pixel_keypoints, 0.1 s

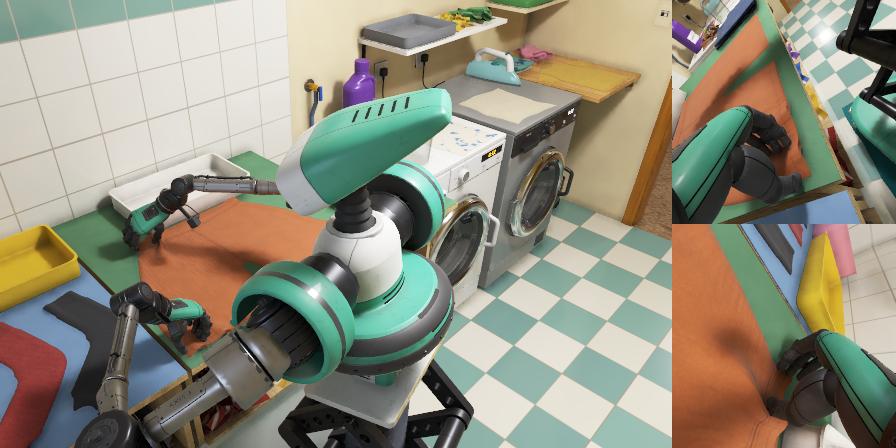R -528 53 1544, -30 57 76, -79 31 -53, 35, tips 15 22 125, 21 72 126, 4 71 125, -12 73 121, -27 74 109. L -318 263 1237, -2 82 58, -62 44 -65, 35, tips 15 -22 125, 22 -71 125, 4 -72 125, -13 -73 122, -28 -75 109. Base. Camera 1791, 0 -83 -55

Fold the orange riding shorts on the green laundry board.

R313490500322522502300533499t500500500i500499499m500500500r500500500l500500500 L350616500346687498367663502t500500500i500500500m501501501r500500500l500500500 B500500500
